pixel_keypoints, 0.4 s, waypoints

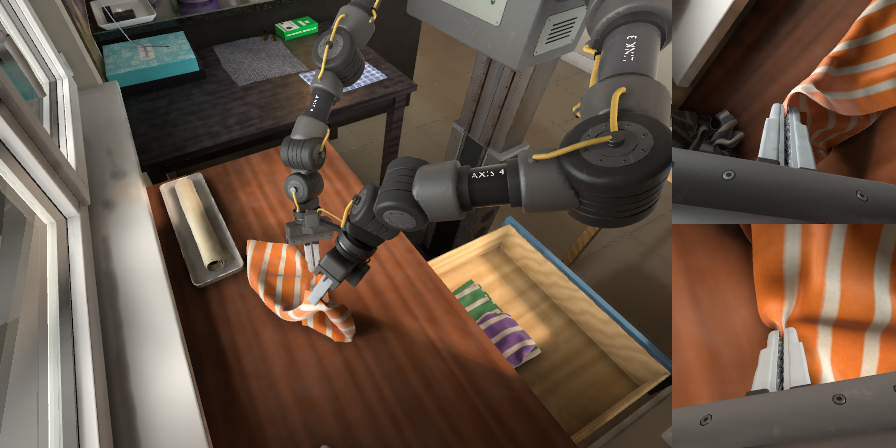R -57 107 949, 9 95 30, -94 18 -28, 3. L -36 133 690, -50 73 46, 40 -27 87, 2. Camera 1606, -1 -65 -76

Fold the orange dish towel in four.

R472492499480558499474560501 L513538500481603497478609504
